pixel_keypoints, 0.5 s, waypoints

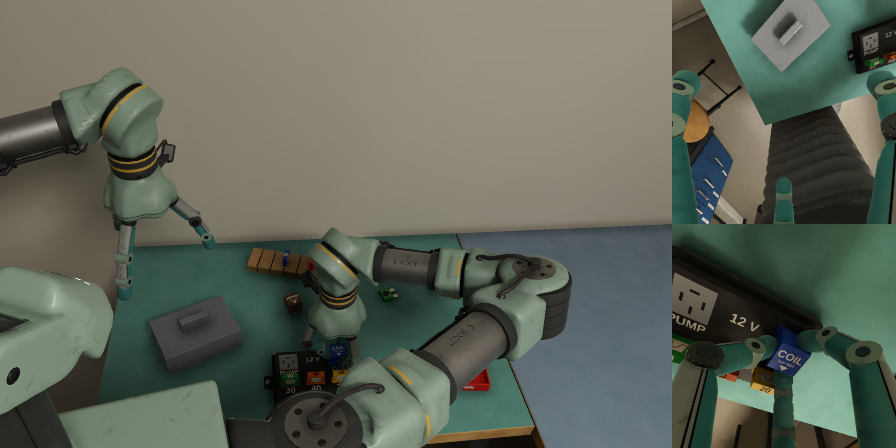R 0 228 1044, -2 75 66, 99 -6 10, 22, tips 0 -15 143, 19 11 145, -18 10 145. L -269 39 860, -6 75 66, 95 -15 26, 142, tips 0 82 147, 71 -41 147, -71 -41 147. Camera 903, 6 -75 -66

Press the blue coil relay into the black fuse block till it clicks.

R502622500487690499513687500t500528481i460478467m540477465 L304440502
